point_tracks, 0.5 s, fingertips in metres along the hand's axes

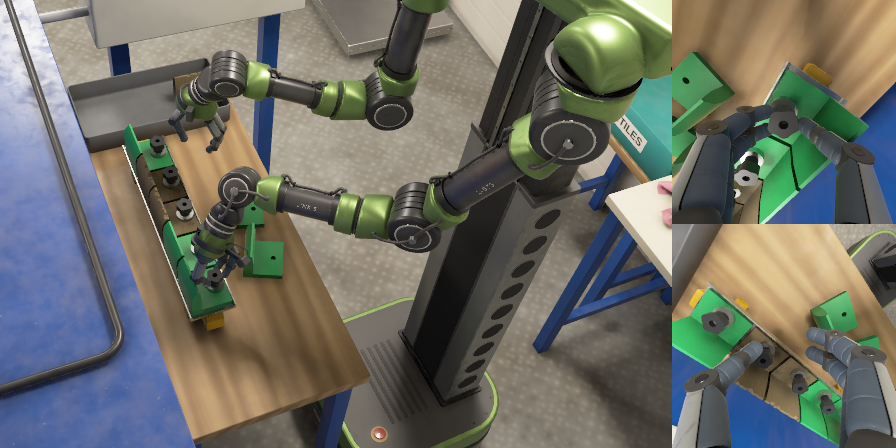R -310 -188 1909, -11 61 79, 96 28 -9, 48, tips 0 -33 146, 12 33 147, -12 32 146. L -253 106 1768, -11 61 78, -64 56 -53, 25, tips 0 23 145, 12 -20 146, -12 -19 146. Base. Camera 2438, 11 -61 -79
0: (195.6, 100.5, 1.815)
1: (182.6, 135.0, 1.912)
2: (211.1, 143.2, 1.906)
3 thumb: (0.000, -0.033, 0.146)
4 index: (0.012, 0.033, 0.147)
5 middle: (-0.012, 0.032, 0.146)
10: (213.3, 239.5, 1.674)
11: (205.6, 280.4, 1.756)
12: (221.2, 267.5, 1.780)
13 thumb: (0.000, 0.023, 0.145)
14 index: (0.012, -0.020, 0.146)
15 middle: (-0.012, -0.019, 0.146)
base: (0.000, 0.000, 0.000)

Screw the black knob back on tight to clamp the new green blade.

0: (195.6, 100.5, 1.815)
1: (182.5, 135.0, 1.912)
2: (211.1, 143.2, 1.907)
3 thumb: (0.000, -0.034, 0.146)
10: (214.1, 238.2, 1.674)
11: (205.8, 279.4, 1.756)
12: (222.4, 266.2, 1.781)
13 thumb: (0.000, 0.025, 0.145)
14 index: (0.012, -0.022, 0.146)
15 middle: (-0.012, -0.021, 0.146)
